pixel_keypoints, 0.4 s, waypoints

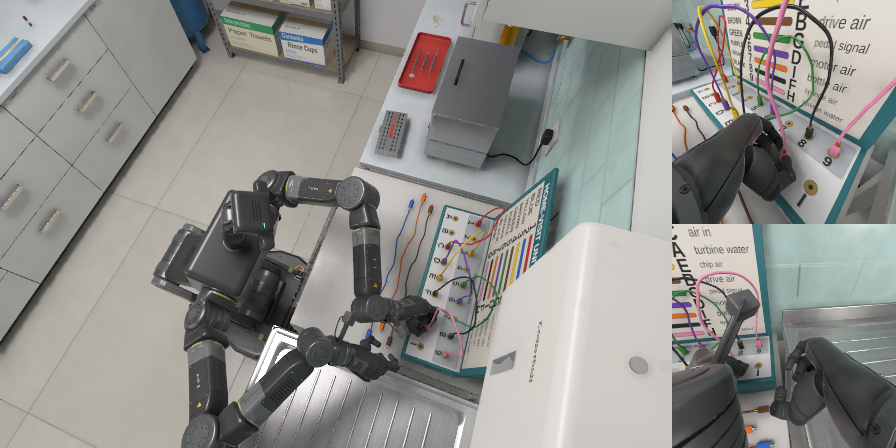R 129 326 1038, 49 -3 87, 70 61 -38, 15, tips 17 26 106, 18 68 107, 7 43 74, -10 40 66, -21 39 60. L 256 290 1117, 45 71 54, -75 63 -20, 2, tips 19 -35 106, 19 -58 108, 6 -45 63, -10 -44 55, -22 -42 51. Base. Camera 1222, -7 -43 -90

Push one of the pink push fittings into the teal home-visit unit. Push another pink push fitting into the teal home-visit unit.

R529709500t500500500i500500500m500500500r500499500l500500500 L584627481587655507591650506t501475483i505523483m500500500r500500500l501500500 B500500500
